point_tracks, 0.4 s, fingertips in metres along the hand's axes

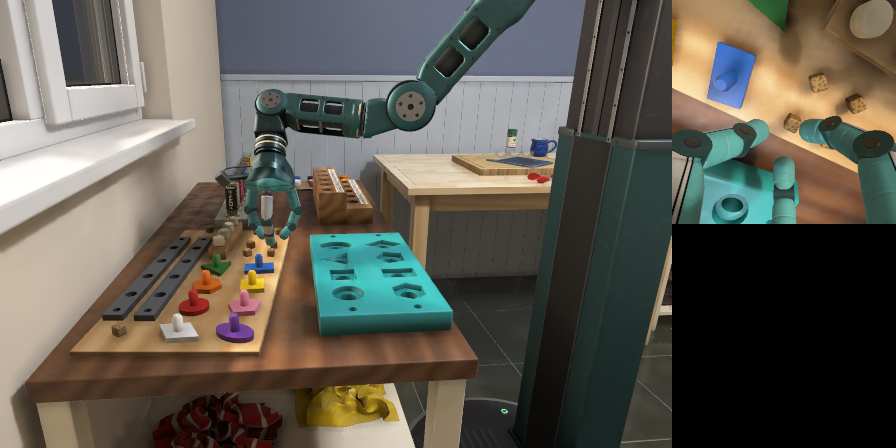R -126 20 903, -1 95 31, 2 -31 95, 30, tips 0 -23 153, 20 12 152, -20 12 152. Base. Camera 1154, 1 -95 -31
0: (269.0, 172.9, 0.867)
1: (269.2, 237.2, 0.880)
2: (273.0, 228.9, 0.927)
3 thumb: (0.000, -0.023, 0.153)
4 index: (0.020, 0.012, 0.152)
5 middle: (-0.020, 0.012, 0.152)
base: (0.000, 0.000, 0.000)

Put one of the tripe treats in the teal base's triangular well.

0: (268.1, 174.6, 0.868)
1: (268.5, 238.7, 0.881)
2: (272.1, 230.4, 0.928)
3 thumb: (0.000, -0.024, 0.153)
4 index: (0.020, 0.011, 0.153)
5 middle: (-0.020, 0.011, 0.153)
